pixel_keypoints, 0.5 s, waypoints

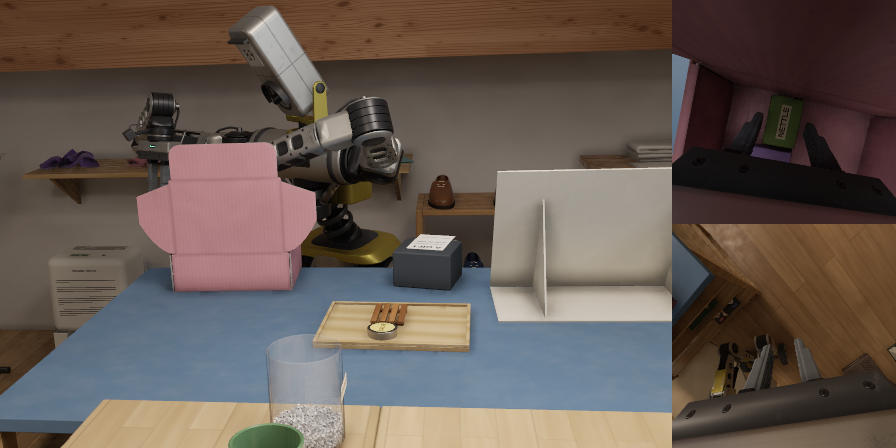R -444 -87 2060, -6 99 12, -80 -12 58, 30. L -180 86 1729, 2 99 -10, -100 2 8, 57. Base. Camera 537, -4 -97 -24

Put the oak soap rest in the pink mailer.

R325375501330448500316445500 L455406496 B499500500
